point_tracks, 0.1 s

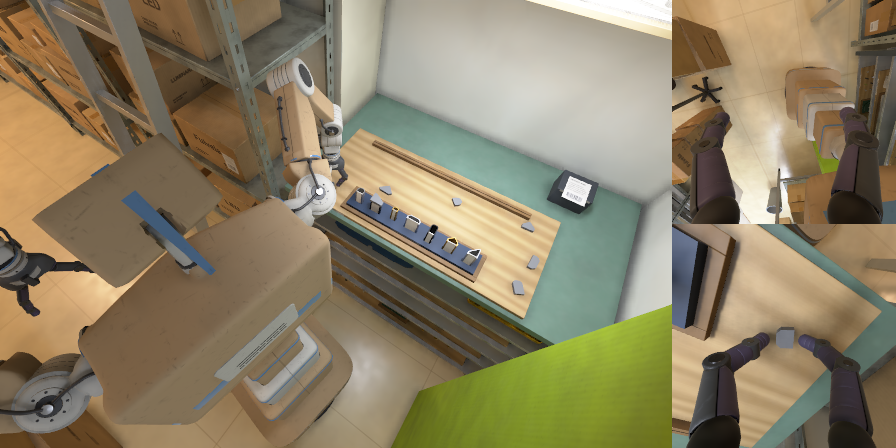R -16 -158 1210, 0 52 85, -99 -13 8, 33, tips 0 -25 146, 0 25 147. L -644 158 755, 0 53 85, 71 -60 37, 126, tips 0 75 146, 0 -74 147. Base. Camera 979, 0 -53 -85
0: (330.5, 160.0, 1.108)
1: (337.7, 182.6, 1.208)
2: (323.9, 181.0, 1.212)
3: (0.000, -0.025, 0.146)
4: (0.000, 0.025, 0.147)
10: (23.2, 268.9, 0.653)
11: (95.8, 269.2, 0.782)
12: (33.0, 310.5, 0.728)
13: (0.000, 0.075, 0.146)
14: (0.000, -0.074, 0.147)
base: (0.000, 0.000, 0.000)

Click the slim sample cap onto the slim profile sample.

0: (330.5, 160.8, 1.111)
1: (336.5, 183.1, 1.211)
2: (325.1, 181.7, 1.215)
3: (0.000, -0.021, 0.146)
4: (0.000, 0.021, 0.147)
10: (23.1, 268.9, 0.653)
11: (95.7, 269.3, 0.782)
12: (32.8, 310.6, 0.728)
